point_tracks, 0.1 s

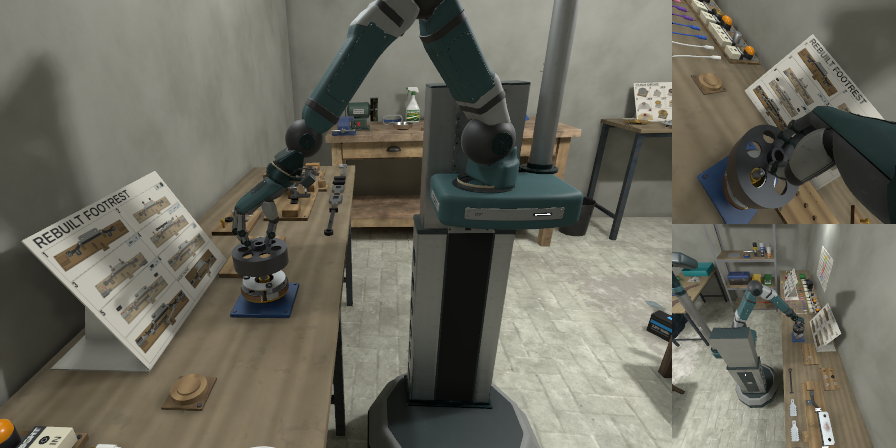R -164 38 825, 4 92 38, -97 12 -19, 19, tips 15 30 124, 25 63 125, 6 64 125. Base. Camera 508, -4 -92 -39
0: (251.3, 186.8, 0.779)
1: (267.1, 239.6, 0.829)
2: (248.8, 241.9, 0.822)
3: (0.015, 0.030, 0.124)
4: (0.025, 0.063, 0.125)
5: (0.006, 0.064, 0.125)
base: (0.000, 0.000, 0.000)

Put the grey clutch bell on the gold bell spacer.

0: (251.7, 185.7, 0.791)
1: (263.9, 238.1, 0.840)
2: (252.7, 239.4, 0.835)
3: (0.017, 0.054, 0.115)
4: (0.022, 0.049, 0.121)
5: (0.005, 0.052, 0.120)
